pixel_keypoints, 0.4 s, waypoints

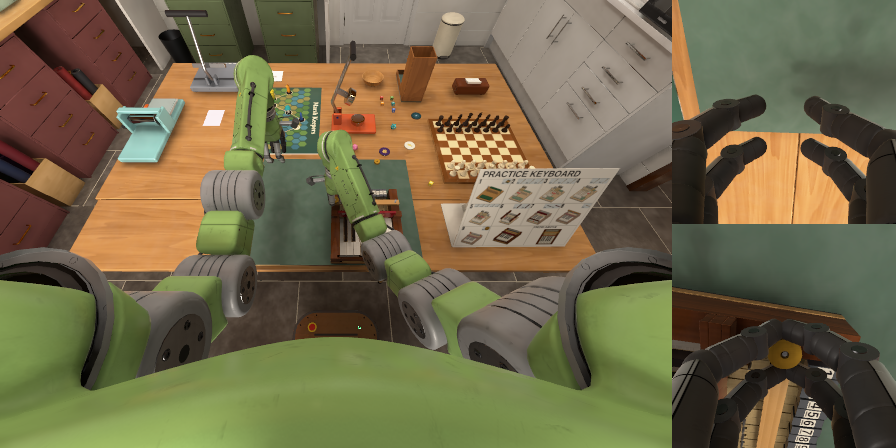R -2 -89 814, 0 45 89, -18 -88 44, 0, tips 19 -6 146, 18 5 147, -18 7 147, -18 -4 147. L -198 -236 759, -1 45 89, 0 89 -45, 27, tips 18 22 147, 18 -21 147, -18 -21 147, -18 22 147. Base. Head 0 63. Camera 1571, 0 -45 -89

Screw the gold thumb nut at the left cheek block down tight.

R498431499498465499499459499t499495500i500505499m500503498r500494499 L432350499440405496442385502t500500500i500499500m500501500r500501500 B500500500 E500499
